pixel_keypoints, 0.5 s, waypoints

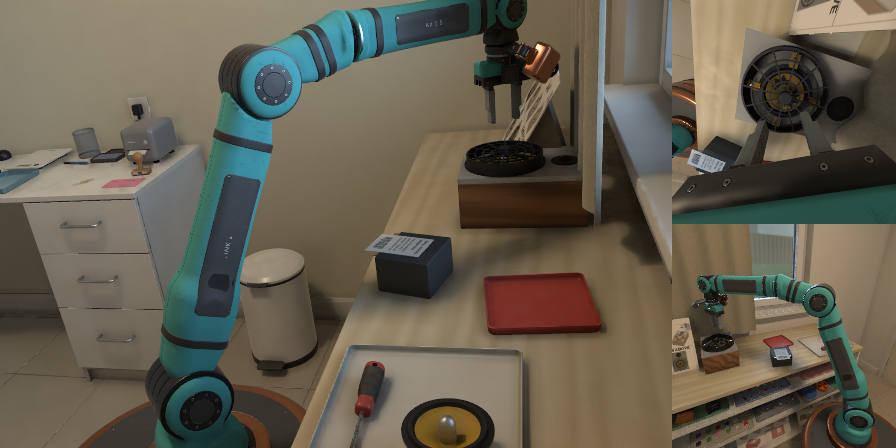R 365 -237 1455, 13 91 39, 96 -21 18, 46. Camera 641, -13 -91 -39

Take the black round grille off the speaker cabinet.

R666251511654337512681329511
